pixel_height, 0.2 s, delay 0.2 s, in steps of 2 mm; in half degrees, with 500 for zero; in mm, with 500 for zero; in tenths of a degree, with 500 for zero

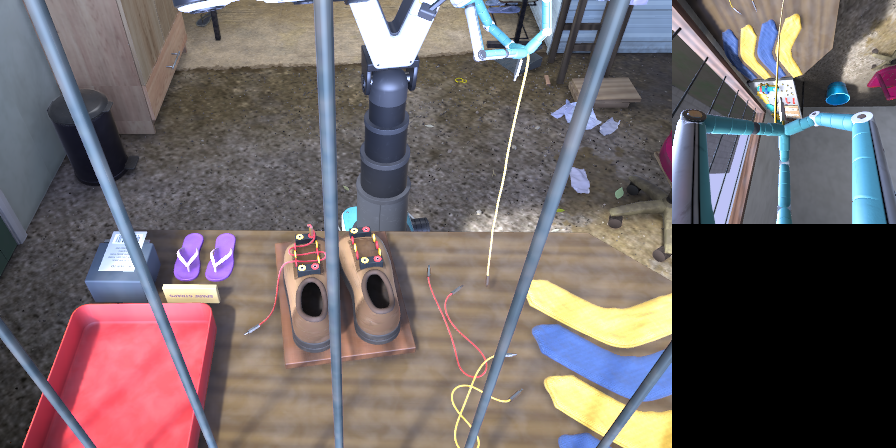R 302 504 823, 66 70 -27, 58 -25 78, 0, tips 0 -4 166, 5 3 167, -4 3 168. Base. Camera 1835, -1 72 69, 100 2 0

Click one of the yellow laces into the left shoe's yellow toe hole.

R525057666500500500526t500519486i476486482m524486481 B500500500
